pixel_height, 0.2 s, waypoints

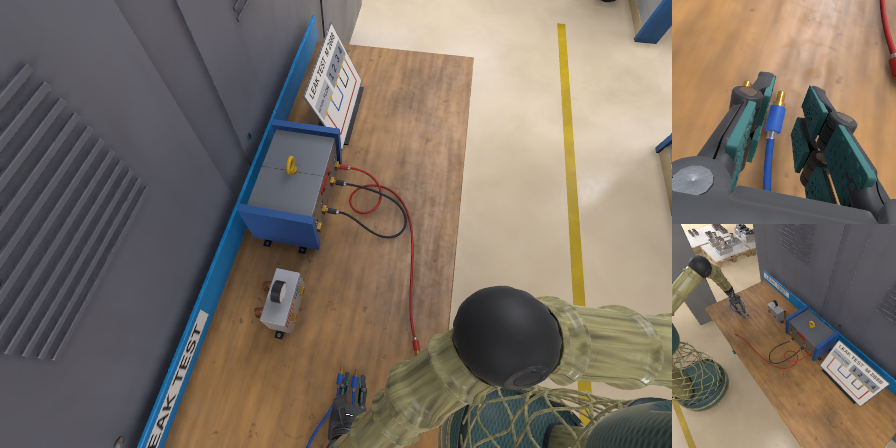R -12 999 36, 12 71 69, 99 -1 -17, 27. Base. Camera 1066, -5 89 45, 100 6 0

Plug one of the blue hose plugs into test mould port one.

R354382035501499501501 B500500500
